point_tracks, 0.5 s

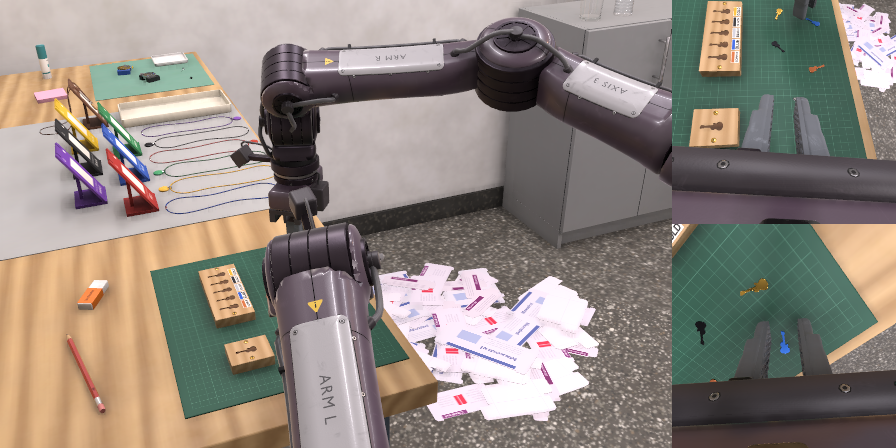R -54 39 1077, 3 88 47, 29 -46 84, 24. L -35 86 857, -15 18 97, 97 -14 18, 18. Camera 567, -4 -88 -48
0: (295.1, 176.8, 1.020)
1: (294.8, 255.4, 1.059)
2: (304.2, 241.4, 1.095)
10: (319.6, 284.1, 0.741)
11: (321.7, 291.1, 0.861)
12: (291.1, 296.0, 0.854)

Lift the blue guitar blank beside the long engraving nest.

0: (293.3, 178.1, 1.019)
1: (292.9, 256.7, 1.058)
2: (302.4, 242.6, 1.094)
10: (319.9, 283.9, 0.739)
11: (322.0, 290.9, 0.859)
12: (291.3, 295.9, 0.852)
